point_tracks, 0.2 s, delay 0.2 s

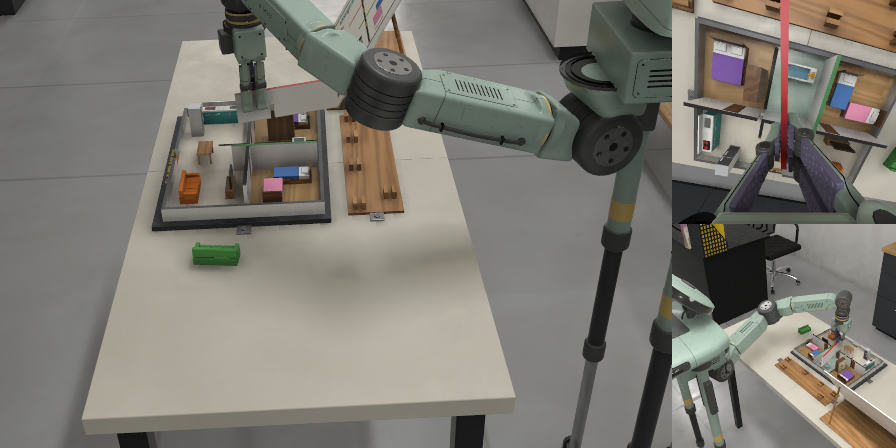R -148 -222 1599, 5 83 56, 26 53 -81, 5. Camera 838, -3 -83 -56
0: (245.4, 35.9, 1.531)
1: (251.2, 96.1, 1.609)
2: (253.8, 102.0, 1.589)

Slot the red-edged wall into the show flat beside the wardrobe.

0: (224.8, 35.2, 1.569)
1: (232.1, 94.5, 1.645)
2: (231.5, 99.5, 1.628)
